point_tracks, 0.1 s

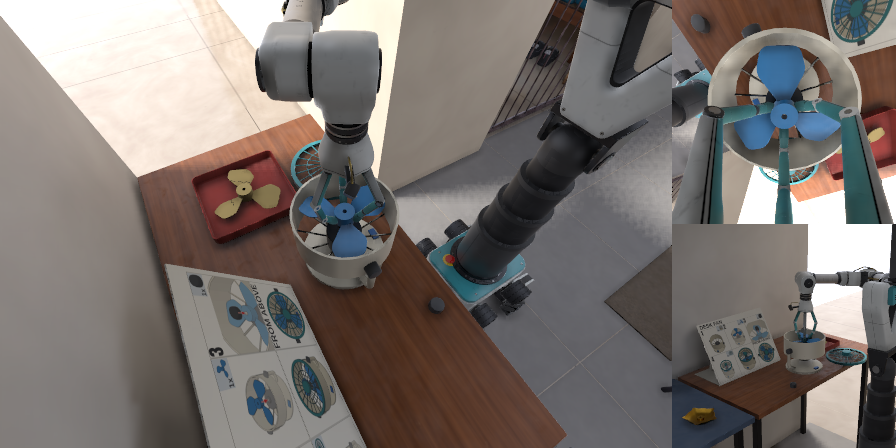R 17 -21 601, 1 54 84, -90 -36 24, 32, tips 0 -22 198, 20 11 199, -18 11 199. Camera 1414, -2 -54 -84
0: (344.6, 170.3, 0.500)
1: (355.9, 216.9, 0.594)
2: (331.8, 207.7, 0.607)
3: (0.000, -0.022, 0.198)
4: (0.020, 0.011, 0.199)
5: (-0.018, 0.011, 0.199)

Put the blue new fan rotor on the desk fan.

0: (344.2, 175.0, 0.509)
1: (352.1, 218.7, 0.606)
2: (335.2, 212.2, 0.615)
3: (0.000, -0.005, 0.193)
4: (-0.005, -0.005, 0.189)
5: (0.005, -0.003, 0.190)
